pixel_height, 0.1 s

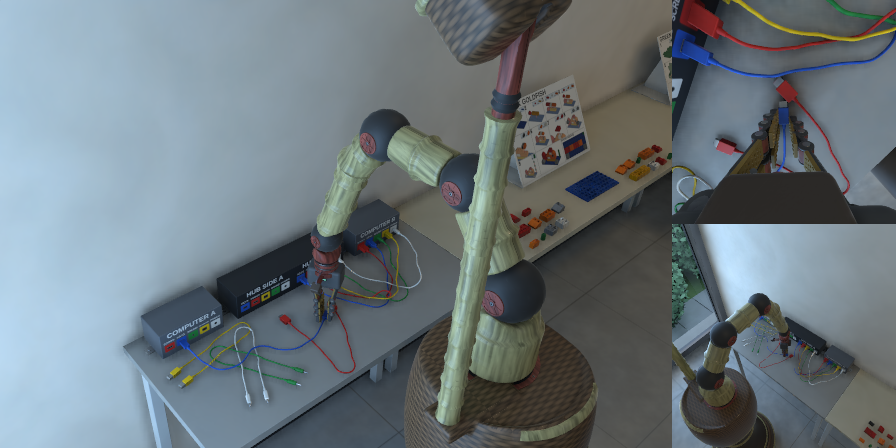R 5 1401 1422, 0 100 1, 96 0 -28, 15. Base. Camera 1423, 2 61 79, 100 -3 0

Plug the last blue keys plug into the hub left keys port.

R324313026500500500494 B500500500
